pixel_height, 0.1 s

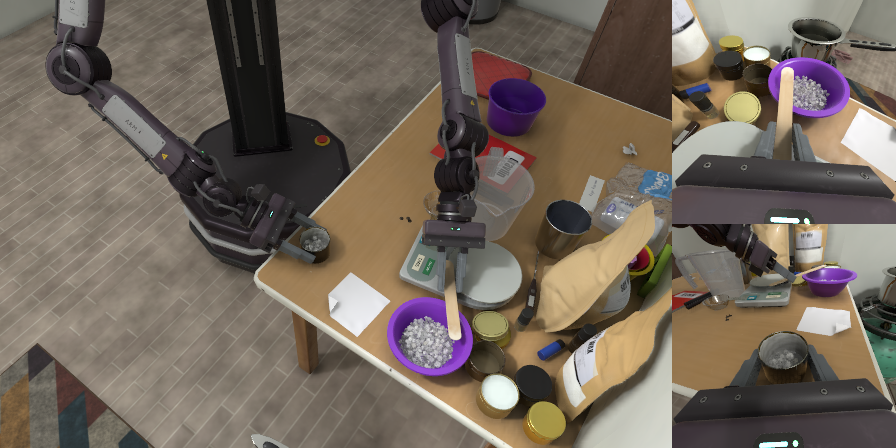R -43 891 644, 88 38 -29, -31 0 -95, 62. L 216 863 528, -6 62 -78, -100 0 8, 23. Camera 918, 0 79 62, 100 0 0

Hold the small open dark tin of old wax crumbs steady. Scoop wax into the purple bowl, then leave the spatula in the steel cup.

R313243026500500500494 L449284054500500500477
